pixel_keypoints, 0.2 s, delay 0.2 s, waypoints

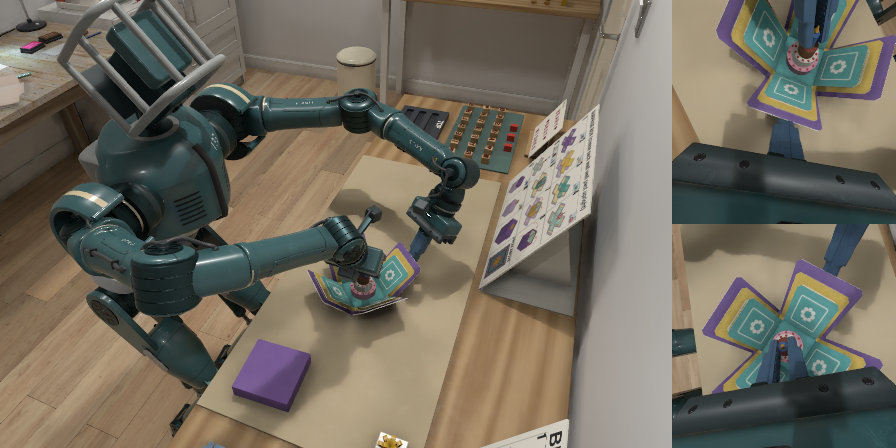R 56 96 1046, 23 35 91, 92 24 -32, 12. L 166 71 1089, -39 83 41, -49 -56 66, 0. Base. Camera 837, -3 -75 -66

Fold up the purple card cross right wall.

R514545503520568502532573504 L592481516557545490565555488 B500500500
